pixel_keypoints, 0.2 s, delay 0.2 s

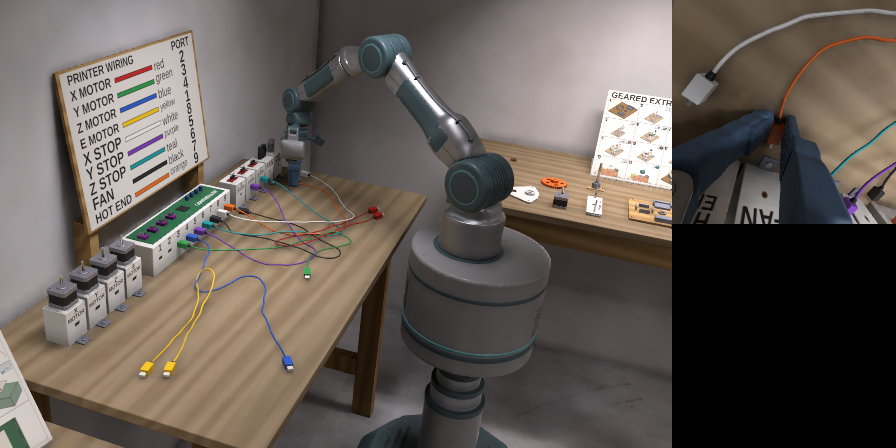R -129 -126 2199, -8 96 28, -7 28 -96, 15. Base. Camera 1701, 7 -90 -43

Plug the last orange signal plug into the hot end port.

R460370497458428495457431499 B500500500
